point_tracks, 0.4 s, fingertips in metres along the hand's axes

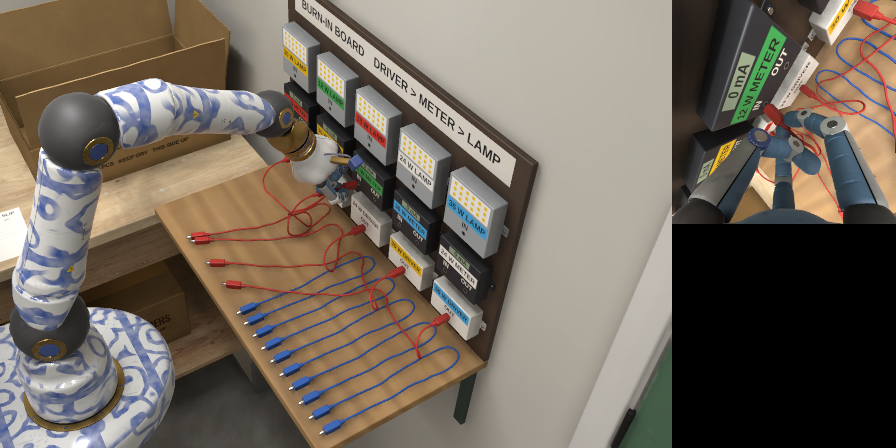R 11 -66 1379, 45 42 79, -72 70 4, 15, tips 0 28 100, 8 4 143, -8 4 143. Base. Camera 1053, 2 -73 -68
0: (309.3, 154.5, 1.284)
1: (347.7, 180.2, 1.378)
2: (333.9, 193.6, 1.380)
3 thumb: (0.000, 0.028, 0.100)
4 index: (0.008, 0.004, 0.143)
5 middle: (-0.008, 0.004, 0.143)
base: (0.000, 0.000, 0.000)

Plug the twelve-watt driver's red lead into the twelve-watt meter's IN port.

0: (312.2, 153.8, 1.285)
1: (347.5, 181.9, 1.379)
2: (339.5, 189.7, 1.380)
3 thumb: (0.000, 0.028, 0.099)
4 index: (-0.004, -0.001, 0.135)
5 middle: (0.004, -0.001, 0.136)
